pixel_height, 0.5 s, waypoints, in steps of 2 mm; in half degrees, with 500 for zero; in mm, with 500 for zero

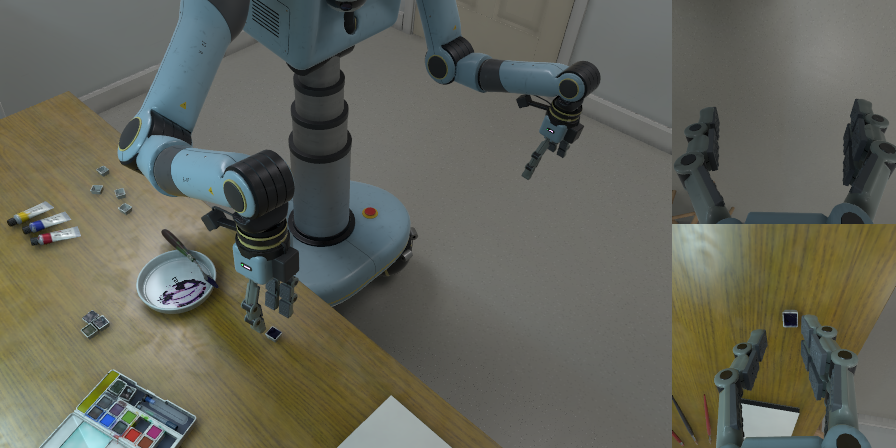R -93 701 507, -2 99 -11, 57 10 81, 33. L 475 882 1063, -6 100 6, 71 0 70, 104. Camera 1505, 0 71 70, 100 0 0

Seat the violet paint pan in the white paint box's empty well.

R273330382500499499497 L540164311
